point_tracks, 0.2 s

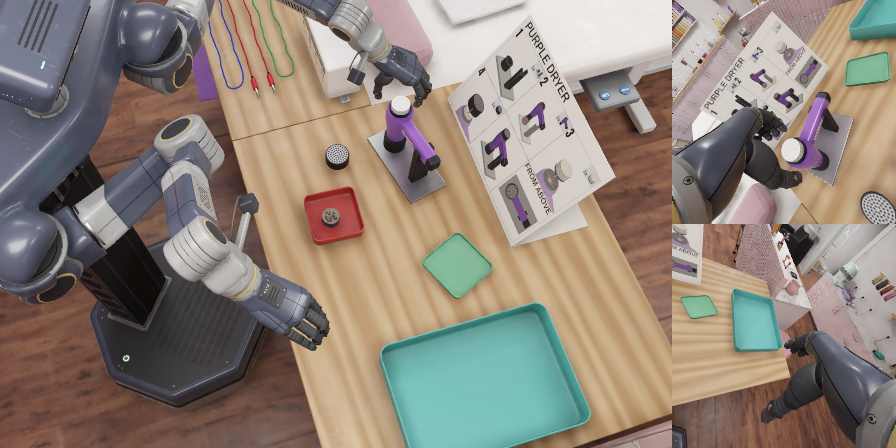R -76 141 1096, -1 41 91, 94 32 -13, 96, tips 15 -12 123, 21 106 124, 4 106 125, -13 107 122, -28 104 102. L 134 -272 1479, -2 41 91, -99 -16 5, 68, tips 15 -5 125, 22 -88 125, 4 -89 125, -12 -88 122, -27 -89 109. Base. Camera 1450, 1 -41 -91
0: (283.3, 286.8, 0.987)
1: (253.7, 299.1, 1.104)
2: (321.4, 323.4, 1.089)
3: (0.015, -0.012, 0.123)
4: (0.021, 0.106, 0.124)
5: (0.004, 0.106, 0.125)
6: (-0.013, 0.107, 0.122)
7: (-0.028, 0.104, 0.102)
10: (403.2, 61.9, 1.370)
11: (377.0, 93.5, 1.482)
12: (417.6, 99.5, 1.477)
13: (0.015, -0.005, 0.125)
14: (0.022, -0.088, 0.125)
15: (0.004, -0.089, 0.125)
16: (-0.012, -0.088, 0.122)
17: (-0.027, -0.089, 0.109)
base: (0.000, 0.000, 0.000)

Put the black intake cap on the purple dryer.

0: (282.7, 287.0, 0.986)
1: (253.3, 299.2, 1.103)
2: (321.1, 323.6, 1.089)
10: (386.4, 61.0, 1.353)
11: (360.6, 95.7, 1.462)
12: (402.5, 96.4, 1.463)
13: (0.015, -0.005, 0.124)
16: (-0.012, -0.089, 0.121)
17: (-0.027, -0.091, 0.109)
